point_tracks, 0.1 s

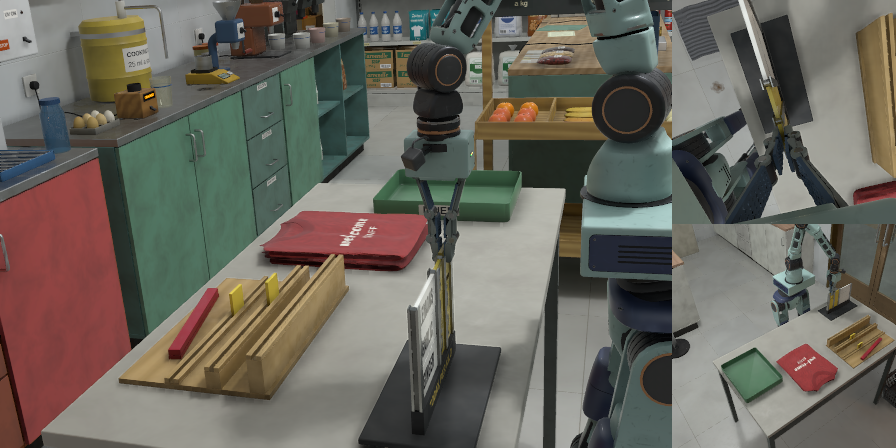R 166 37 1278, 8 94 34, -94 -4 33, 5. Base. Camera 1498, -7 -94 -33
0: (439.3, 173.0, 1.237)
1: (449.9, 247.3, 1.274)
2: (434.3, 246.6, 1.282)
base: (0.000, 0.000, 0.000)

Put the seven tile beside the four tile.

0: (439.7, 176.8, 1.239)
1: (448.6, 250.9, 1.277)
2: (435.9, 250.2, 1.283)
